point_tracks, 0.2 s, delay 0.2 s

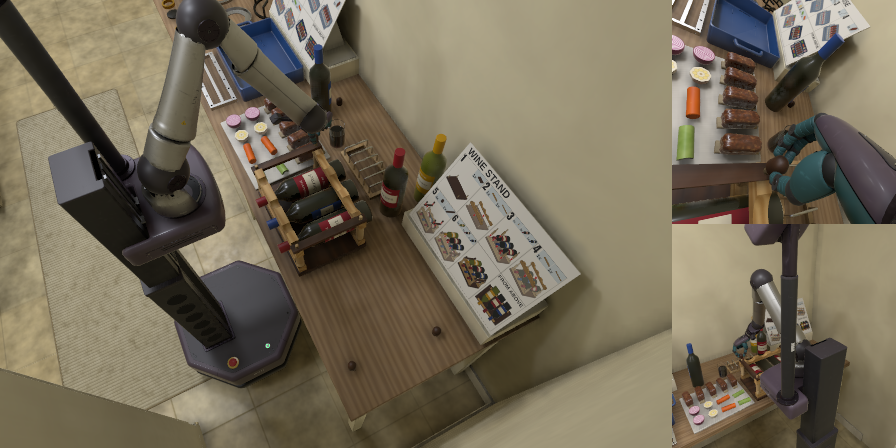R -65 -271 1352, 3 48 87, 6 -87 48, 17, tips 16 32 124, 24 64 125, 6 63 125, -10 42 56, -22 42 51. Base. Camera 1255, -2 -49 -87
0: (311.0, 107.7, 1.247)
1: (313.4, 140.1, 1.343)
2: (314.4, 130.9, 1.361)
3: (0.016, 0.032, 0.124)
4: (0.024, 0.064, 0.125)
5: (0.006, 0.063, 0.125)
6: (-0.010, 0.042, 0.056)
7: (-0.022, 0.042, 0.051)
base: (0.000, 0.000, 0.000)

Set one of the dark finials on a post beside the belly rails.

0: (311.1, 111.0, 1.258)
1: (314.0, 141.1, 1.357)
2: (314.6, 135.6, 1.368)
3: (0.017, 0.044, 0.121)
4: (0.023, 0.058, 0.123)
5: (0.006, 0.057, 0.123)
7: (-0.021, 0.041, 0.051)
